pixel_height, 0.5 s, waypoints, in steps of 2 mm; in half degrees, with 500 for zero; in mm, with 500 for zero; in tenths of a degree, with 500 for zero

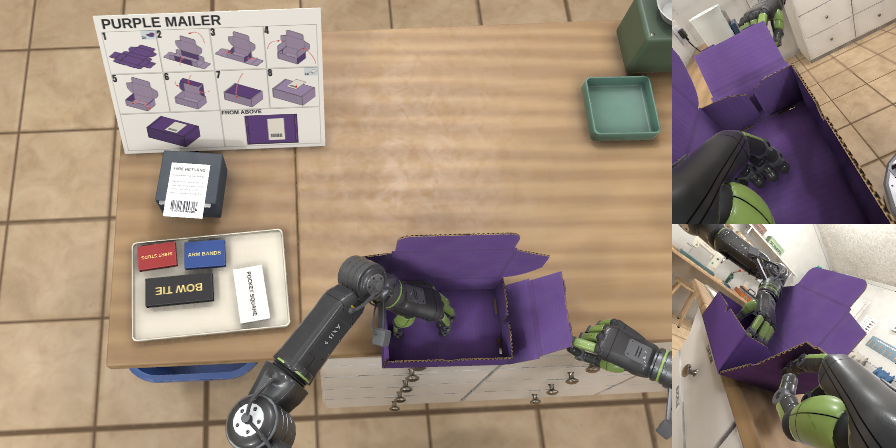R 447 1344 288, -50 82 27, -72 -57 40, 0, tips 33 78 95, 28 107 122, 5 40 64, -10 38 59, -22 37 54. L 166 1367 325, 6 97 -23, -99 4 -11, 62, tips 15 -8 124, 21 -85 126, 5 -85 125, -13 -85 121, -28 -88 109. Base. Camera 2286, 0 93 37, 100 0 0

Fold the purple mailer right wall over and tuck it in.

R564323493491453473500t500500501i501505498m500499500r500500499l500500500 L419333453499499500485t500494500i500500500m499502500r500498500 B500500500
